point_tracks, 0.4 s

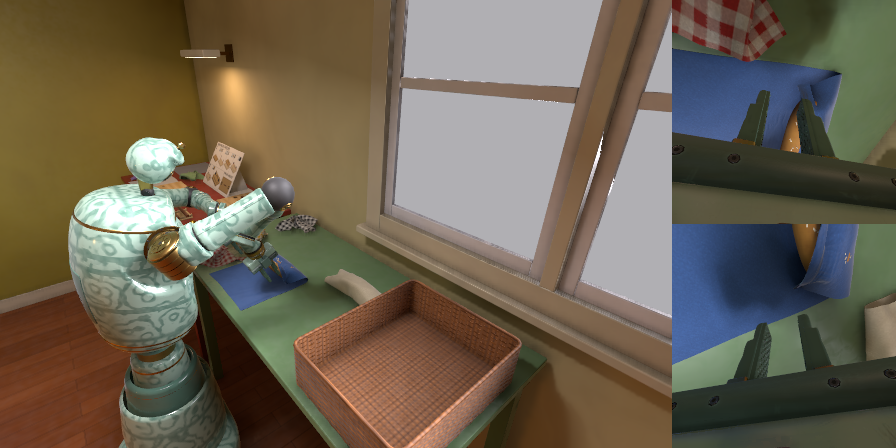R -234 188 1333, 34 71 61, 72 -62 32, 30. L -387 102 1517, 33 71 62, 72 -62 32, 30. Base. Camera 819, 0 -90 -43
0: (256.4, 252.4, 1.259)
1: (266.4, 278.5, 1.325)
2: (276.9, 269.6, 1.341)
10: (228.2, 227.2, 1.442)
11: (247.7, 243.5, 1.525)
12: (238.1, 251.1, 1.509)
base: (0.000, 0.000, 0.000)

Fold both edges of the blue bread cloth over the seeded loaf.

0: (248.8, 255.6, 1.245)
1: (251.2, 285.7, 1.293)
2: (263.3, 279.1, 1.317)
10: (221.2, 229.9, 1.428)
11: (235.0, 251.7, 1.501)
12: (224.3, 256.8, 1.479)
